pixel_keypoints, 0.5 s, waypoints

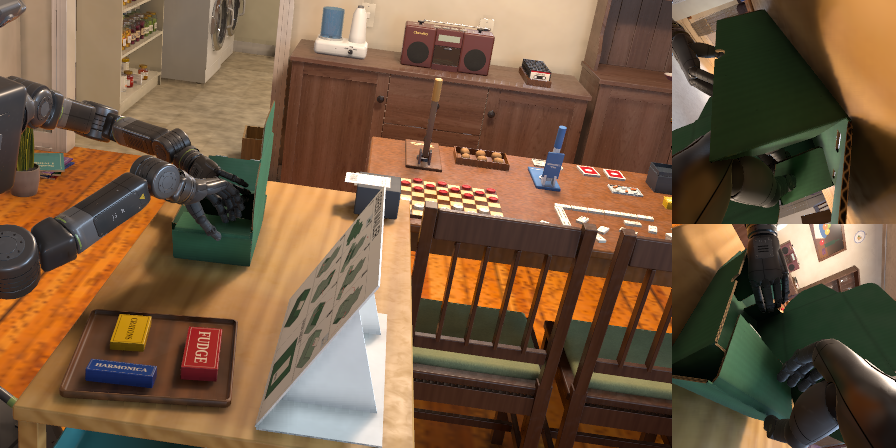R -234 2 1744, 43 76 48, 26 -61 75, 43, tips 15 17 124, 21 74 125, 4 76 125, -12 77 122, -27 79 110. L -219 -51 1971, 88 43 20, -5 -35 93, 0, tips 13 -38 124, 21 -51 125, 4 -51 124, -13 -47 122, -28 -50 110. Base. Camera 779, 12 -92 -38

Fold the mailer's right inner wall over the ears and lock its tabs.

R355432501381514502391489499t500500501i501499500m500501500r500500500l500500500 L358431506404464505403468505t504475489i499514494m501506496r500500500l500500500 B500500500
